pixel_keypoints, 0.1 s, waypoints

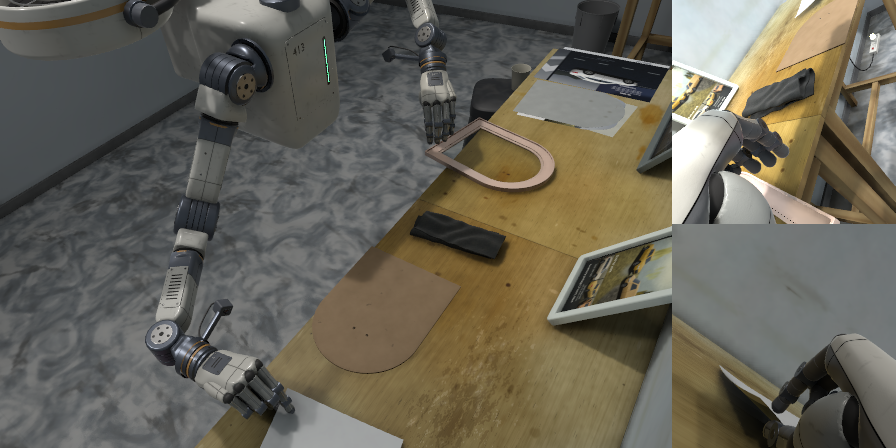R -81 281 778, 72 69 9, 46 -38 -80, 0, tips 15 36 124, 17 58 125, 6 44 69, -10 41 60, -21 39 55. L 224 -218 1205, 9 88 47, 4 -48 88, 70, tips 15 -4 125, 21 -90 125, 4 -89 125, -12 -90 121, -27 -90 109. Camera 1566, -9 -73 -68

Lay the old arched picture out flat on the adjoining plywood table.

R396688473439767509452770493t500487500i498511500m500500504r500500505l500500504 L590307520588371516593389523t501500500m500500500r500500500l500498500
